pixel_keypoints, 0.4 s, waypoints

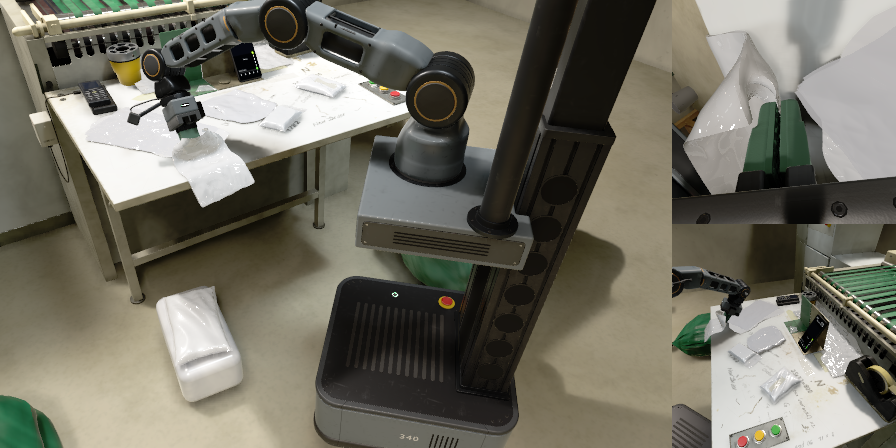R -324 -174 1170, 30 94 15, -50 2 87, 2. Camera 1376, 4 -78 -62

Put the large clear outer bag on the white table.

R338305503358380497354384509
